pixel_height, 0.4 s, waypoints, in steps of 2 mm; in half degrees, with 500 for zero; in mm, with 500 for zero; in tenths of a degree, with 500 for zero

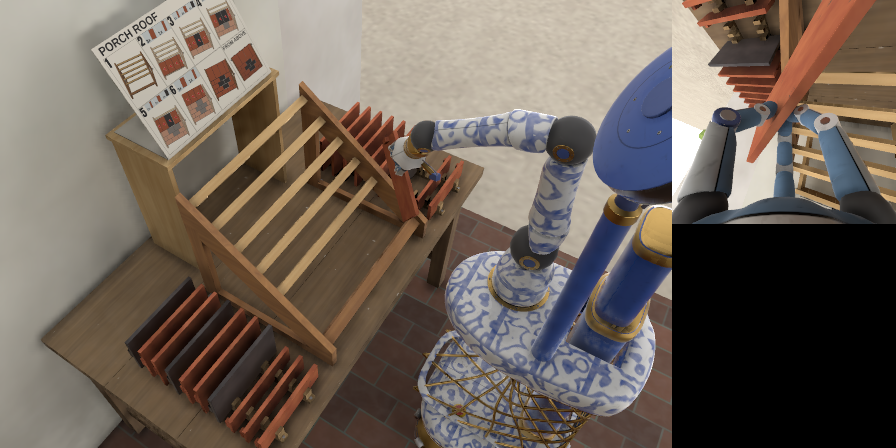R 161 1134 1142, -15 84 52, -96 1 -29, 4, tips 0 -16 146, 4 4 145, -6 4 144. Base. Camera 2173, -1 78 63, 100 1 0

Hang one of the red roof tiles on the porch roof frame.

R376203513500442499528t500529482i469480468m530482471 B500500500
